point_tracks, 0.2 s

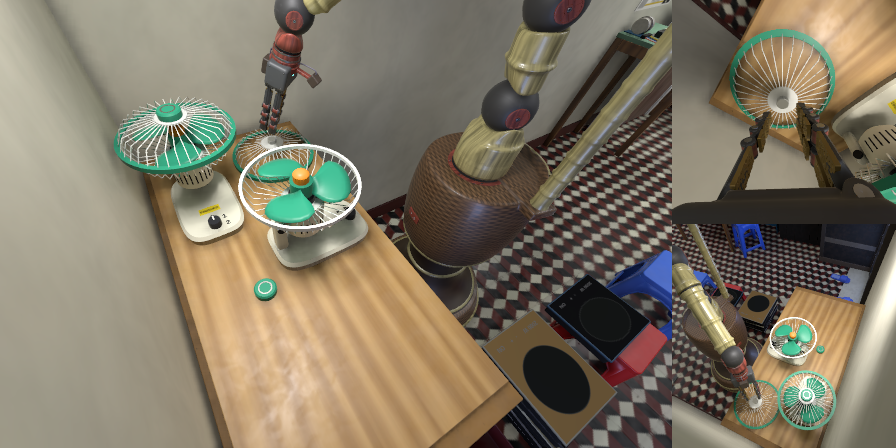R -173 -285 837, -32 53 79, -29 73 -61, 41. Camera 614, 5 -63 -78
0: (280.0, 80.2, 0.742)
1: (276.6, 113.6, 0.855)
2: (267.3, 125.2, 0.818)

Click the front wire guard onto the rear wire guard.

0: (280.5, 86.3, 0.754)
1: (277.3, 118.2, 0.868)
2: (268.2, 130.0, 0.831)
